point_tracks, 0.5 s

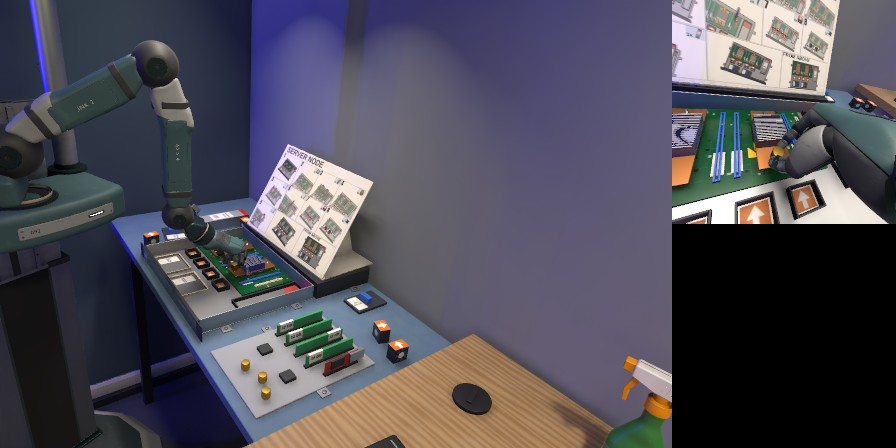R -291 115 1302, -4 69 72, 100 6 0, 5, tips 15 33 124, 16 61 125, 6 45 62. Base. Camera 1548, 9 -91 -40
0: (227.8, 234.9, 1.215)
1: (228.9, 262.9, 1.302)
2: (237.7, 263.3, 1.302)
3: (0.015, 0.033, 0.124)
4: (0.016, 0.061, 0.125)
5: (0.006, 0.045, 0.062)
base: (0.000, 0.000, 0.000)

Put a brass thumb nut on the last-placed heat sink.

0: (228.0, 233.7, 1.213)
1: (228.4, 261.8, 1.300)
2: (238.7, 262.4, 1.300)
3: (0.015, 0.029, 0.124)
4: (0.016, 0.063, 0.125)
